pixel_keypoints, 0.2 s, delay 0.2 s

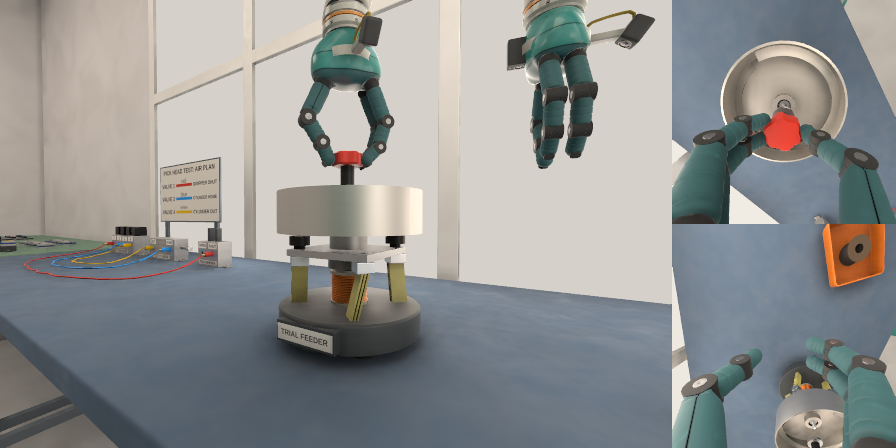R 250 -86 347, 1 100 2, -37 3 -93, 48, tips 0 -33 146, 12 32 146, -12 32 146. L 14 -88 384, 1 100 2, -96 1 -28, 31, tips 0 25 145, 12 -23 146, -12 -24 146. Base. Camera 146, 0 -100 -2

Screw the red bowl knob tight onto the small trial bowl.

R714231500706395494722378507t500500500i500500500m500500500 L511282481499425479523428486t500477491i500518494m500518494
